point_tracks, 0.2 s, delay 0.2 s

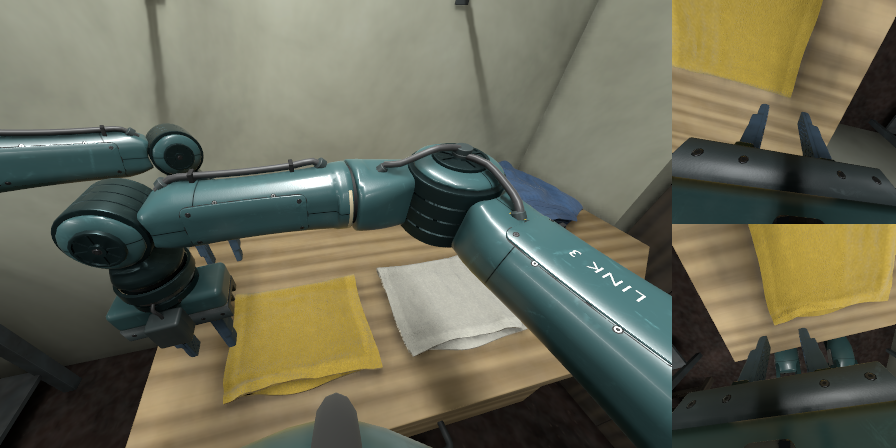R -171 160 347, 8 77 63, 97 -20 14, 39. L -212 61 480, 6 78 62, -97 19 -15, 40. Base. Head 0 38. Camera 1279, 0 -79 -62
0: (167.5, 286.0, 0.272)
1: (187.9, 345.6, 0.343)
2: (232.7, 334.1, 0.351)
10: (198.6, 202.2, 0.406)
11: (207.0, 258.4, 0.475)
12: (239.7, 251.8, 0.484)
base: (0.000, 0.000, 0.000)
head: (0.002, 0.663)

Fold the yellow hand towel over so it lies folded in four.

0: (178.8, 303.5, 0.291)
1: (195.9, 356.5, 0.363)
2: (238.1, 345.3, 0.371)
10: (204.9, 218.3, 0.425)
11: (212.2, 270.0, 0.495)
12: (243.5, 263.4, 0.503)
